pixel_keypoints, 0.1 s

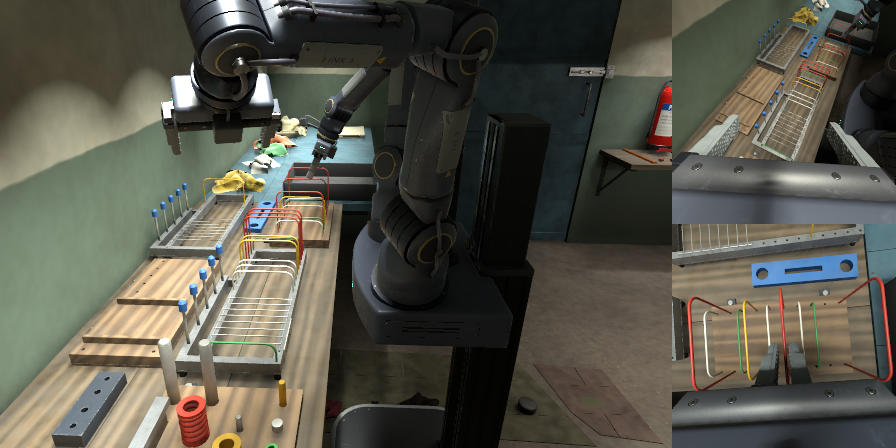R -82 -162 1434, -41 85 35, 4 -36 93, 13. L -158 -115 614, -25 30 92, 94 -13 30, 110. Base. Camera 1445, 0 -92 -39

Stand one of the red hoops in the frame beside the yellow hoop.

R489379503 L388300500432370500337380500 B500500500
